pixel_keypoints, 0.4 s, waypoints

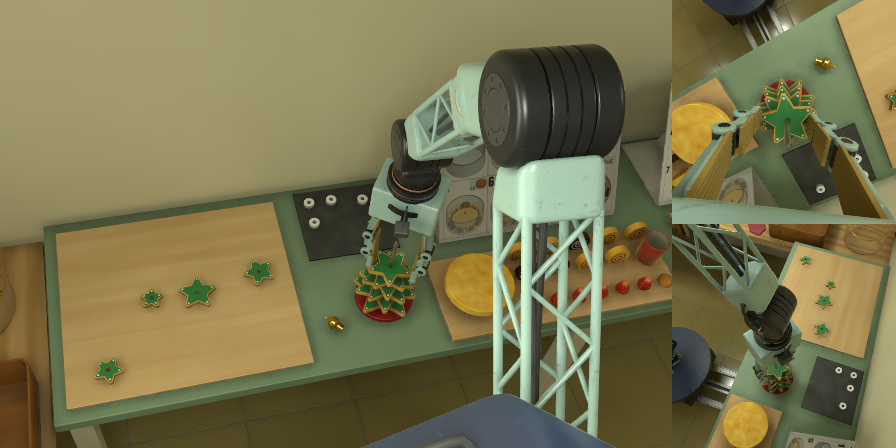R 112 73 1576, -8 60 80, -93 -33 16, 75. Base. Camera 1424, 8 -60 -80

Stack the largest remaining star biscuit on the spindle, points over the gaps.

R565500500584570499531541501 B500500500
